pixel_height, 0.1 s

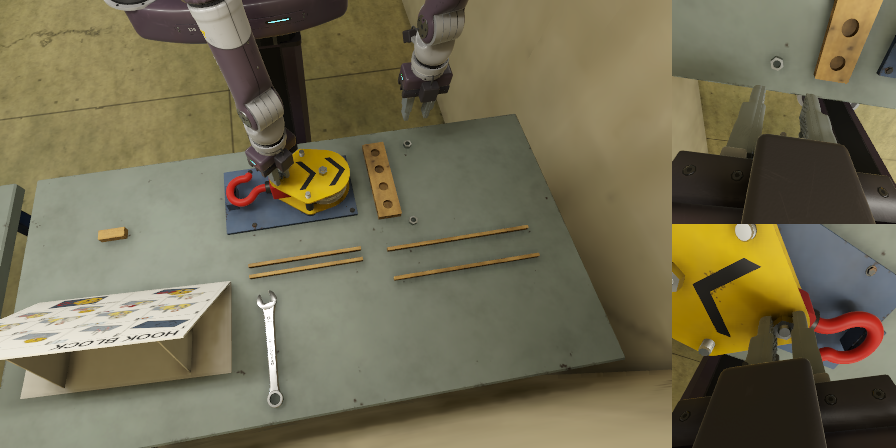R -132 719 432, 0 100 0, -67 0 -74, 18. L 177 666 567, 0 100 -1, -99 0 -14, 35. Base. Camera 816, 0 92 40, 100 0 0

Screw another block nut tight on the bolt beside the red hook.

R278174096500556500482 L414110149 B500500500
